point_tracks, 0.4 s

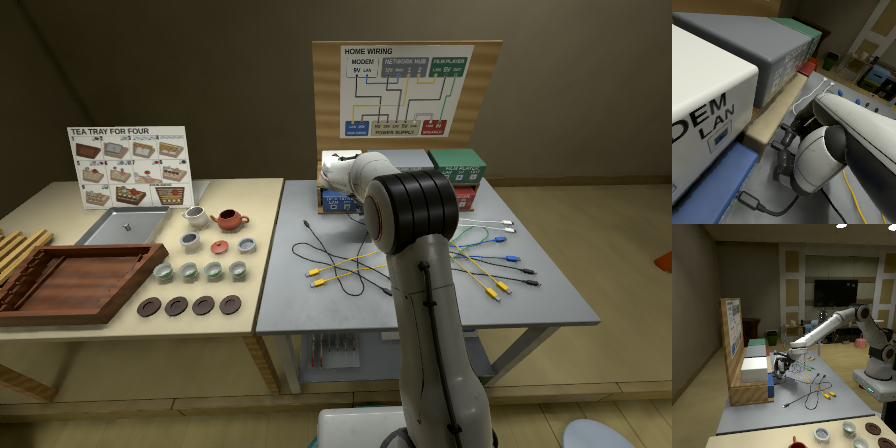R 133 -42 973, 1 51 86, 99 -14 7, 0, tips 23 52 154, 26 80 156, 9 64 89, -15 61 80, -31 59 72. Base. Head -2 42. Camera 651, 0 -74 -67
0: (375.3, 191.4, 0.869)
1: (368.7, 211.9, 0.972)
2: (374.1, 211.2, 0.973)
3: (0.023, 0.052, 0.154)
4: (0.026, 0.080, 0.156)
5: (0.009, 0.064, 0.089)
6: (-0.015, 0.061, 0.080)
7: (-0.031, 0.059, 0.072)
base: (0.000, 0.000, 0.000)
head: (-0.034, 0.732)

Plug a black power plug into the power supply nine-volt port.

0: (374.8, 189.9, 0.875)
1: (368.3, 210.5, 0.978)
2: (373.6, 209.8, 0.979)
3: (0.026, 0.066, 0.148)
4: (0.028, 0.066, 0.150)
6: (-0.014, 0.061, 0.080)
7: (-0.031, 0.059, 0.073)
